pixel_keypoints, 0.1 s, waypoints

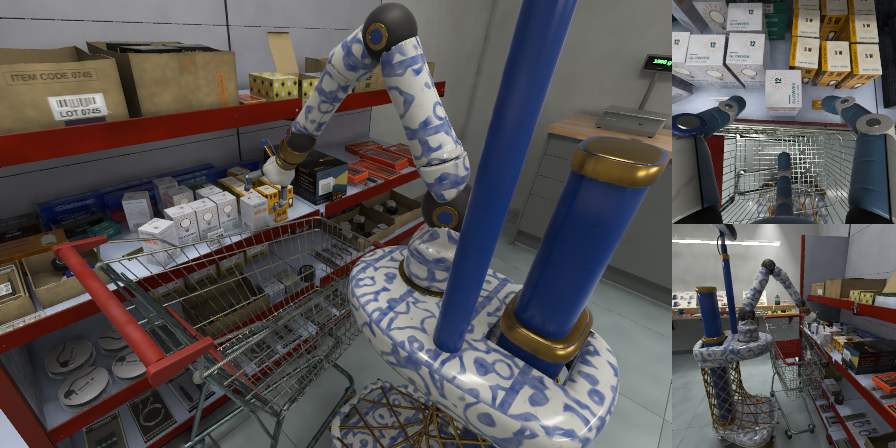R -208 -99 1043, -49 45 75, 86 12 49, 95, tips 0 -56 146, 48 28 147, -47 28 147. Base. Camera 1413, 5 -86 -50

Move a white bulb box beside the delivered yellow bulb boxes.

R436436543405463542439470536t500500500i500500500m500500500 B500500500
